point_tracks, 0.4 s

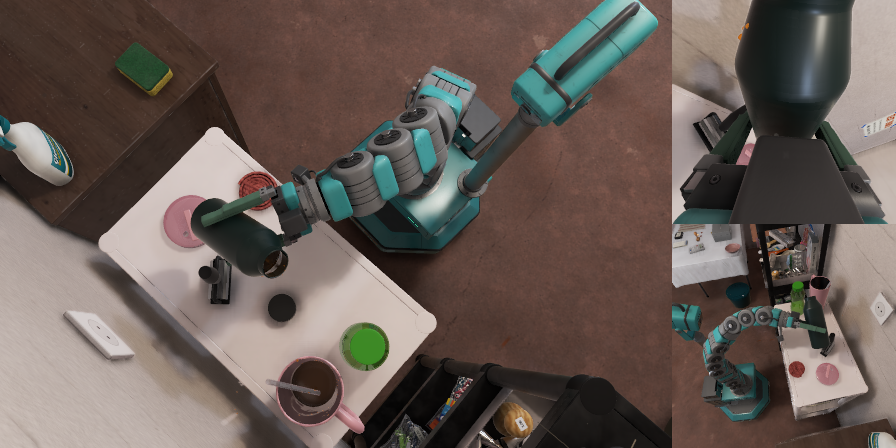R -180 24 875, -93 38 1, -31 -74 -60, 75. Camera 1974, 0 -21 -98
0: (291.3, 209.9, 0.873)
1: (233.5, 259.6, 0.903)
2: (207.4, 216.0, 0.847)

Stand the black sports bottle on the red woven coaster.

0: (292.2, 175.3, 0.911)
1: (243.2, 228.8, 0.947)
2: (214.9, 184.6, 0.914)
